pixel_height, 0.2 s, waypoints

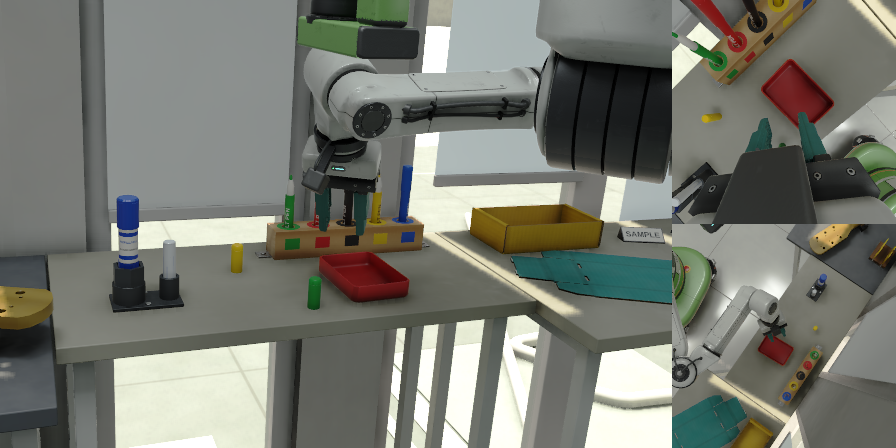R 30 313 1023, 8 91 40, 98 0 -18, 40. Camera 420, 2 30 95, 100 -7 0

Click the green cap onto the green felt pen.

R325239090501517500500
